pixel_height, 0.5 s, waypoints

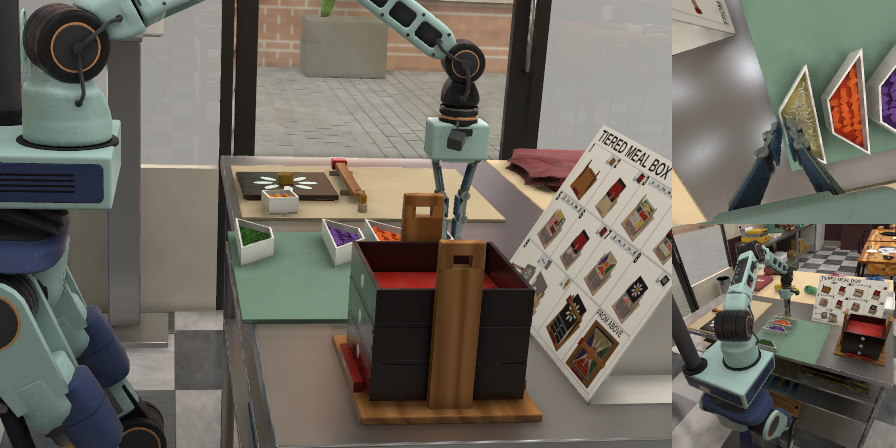R 218 526 1809, 0 100 0, -99 0 -14, 11. Base. Camera 578, 1 28 96, 100 -5 0

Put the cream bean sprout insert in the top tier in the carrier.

R448226053500500500489 B500500500
